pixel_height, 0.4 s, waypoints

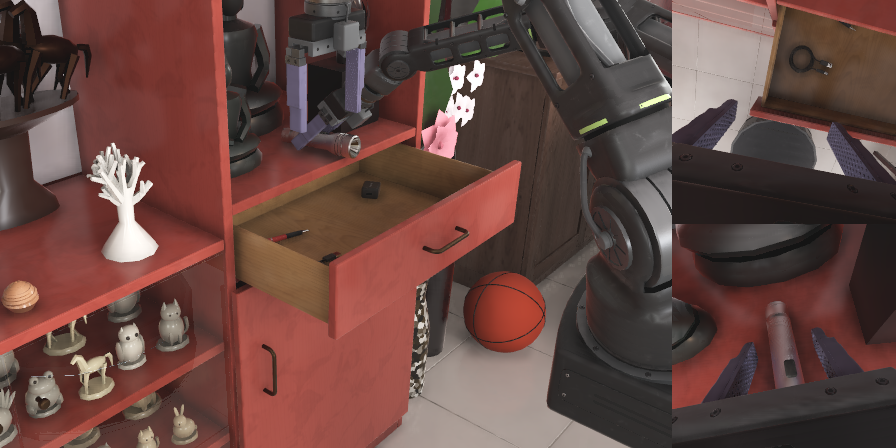R -40 525 1426, -59 71 39, 56 1 83, 67. L -8 366 1094, 0 100 0, 65 0 76, 110. Camera 681, 1 45 89, 100 -1 0

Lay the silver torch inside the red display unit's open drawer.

R310136155501500500442 L326112315
